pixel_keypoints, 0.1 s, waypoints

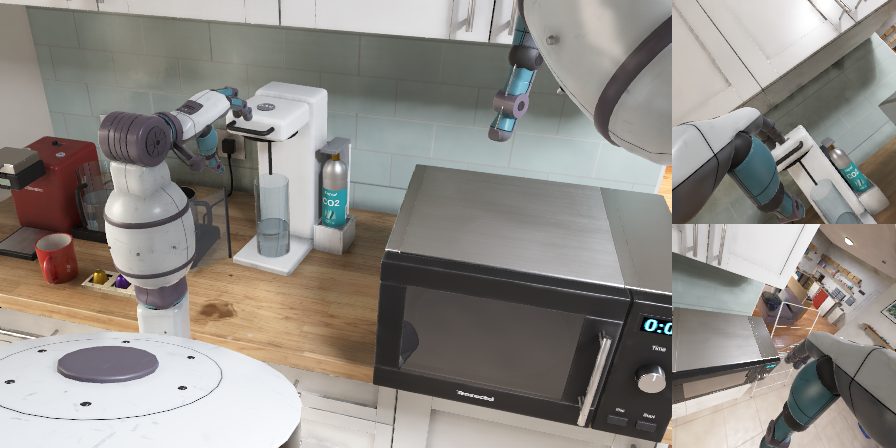R 218 -110 598, -2 87 50, 86 -24 44, 119, tips 21 -14 152, 30 130 154, 6 130 155. L -205 -163 1175, 22 31 92, -36 91 -22, 99, tips 21 1 153, 30 -118 155, 6 -118 154. Camera 822, 2 -87 -50

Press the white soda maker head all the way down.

R746143499 L374334521388419520411335520t500501500i500500500m500500500
